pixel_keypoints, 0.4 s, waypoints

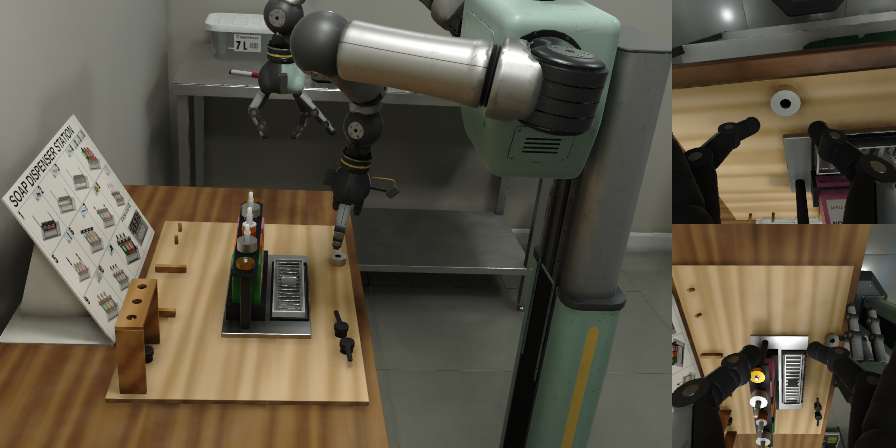R -114 -188 1568, -6 90 43, 99 0 15, 42, tips 0 -31 145, 23 101 131, 0 29 146, -23 103 129. L 8 20 1557, -19 88 44, -13 42 -90, 43, tips 0 32 145, 23 -102 129, 0 -30 147, -23 -103 129. Base. Camera 764, 6 -90 -43

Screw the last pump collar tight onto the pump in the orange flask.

R445273500426359500459360500t500500499i500502498m500500500r500499500 L514458509500548507504524510t500499500i500500500m500500500r500500500 B500500500
